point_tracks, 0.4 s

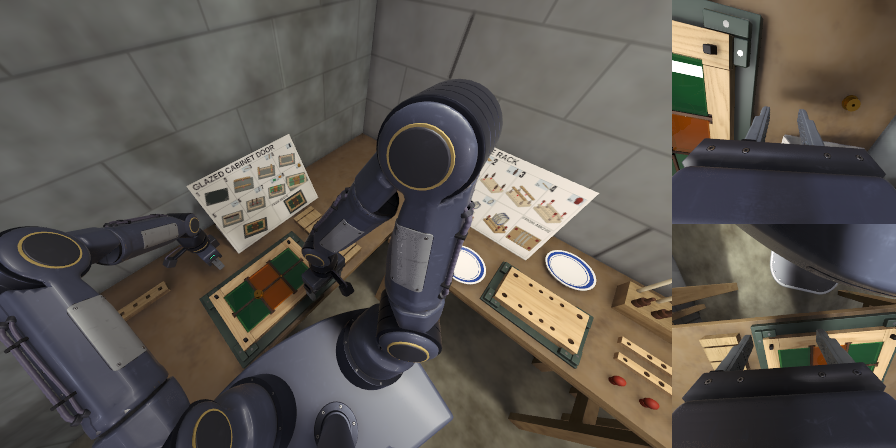R -31 175 655, 0 58 81, -71 57 -41, 91. L -424 134 793, 0 58 81, -79 -50 36, 40. Base. Camera 768, 0 -58 -81
0: (322.7, 265.3, 0.557)
1: (338.0, 270.6, 0.678)
2: (310.0, 296.3, 0.632)
10: (198.4, 243.7, 0.695)
11: (210.2, 256.3, 0.804)
12: (220.3, 265.7, 0.782)
base: (0.000, 0.000, 0.000)

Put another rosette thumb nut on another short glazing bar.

0: (322.8, 265.2, 0.558)
1: (338.0, 270.5, 0.678)
2: (310.0, 296.3, 0.632)
10: (192.2, 239.0, 0.711)
11: (201.0, 256.3, 0.808)
12: (217.4, 256.7, 0.808)
